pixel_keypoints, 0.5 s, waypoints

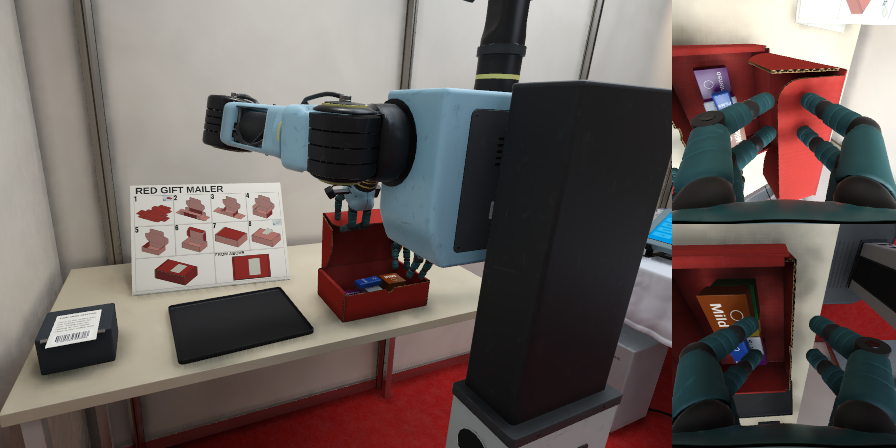R 184 113 979, -20 97 16, 42 24 -88, 45, tips 18 -31 131, 19 31 131, -19 31 131, -19 -31 131. L 29 -4 983, -26 66 71, -33 -75 58, 23, tips 19 23 130, 19 -16 129, -19 -16 129, -19 21 129. Base. Camera 1273, 4 -96 -28

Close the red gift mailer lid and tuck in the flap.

R574410509562475523578484518t500499500i500500500m500500500r500500500 L524446503508491499512505505t500493499i500505499m500506499r500492499 B500500500
